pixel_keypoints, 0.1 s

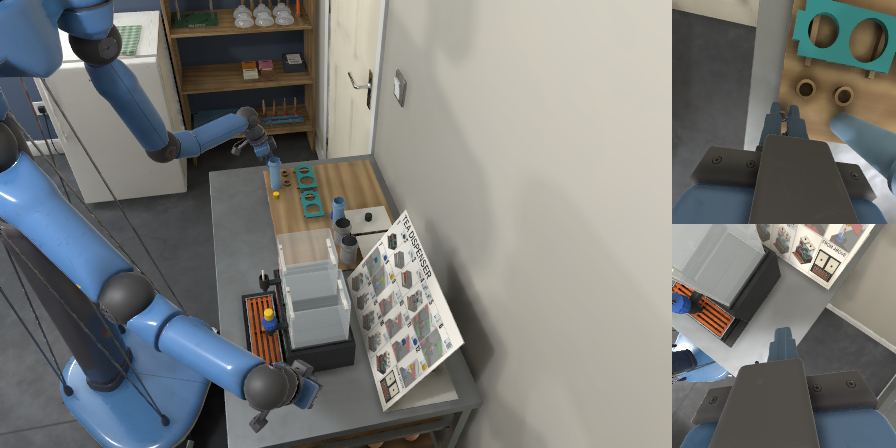R -54 335 1078, 29 26 92, 84 40 -37, 0. L -228 -210 1867, 30 63 72, 21 69 -69, 12. Base. Camera 1194, 3 -72 -70

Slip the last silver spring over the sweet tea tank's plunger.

R452739500468732501478741499 L422374496436413498435408494 B500500500
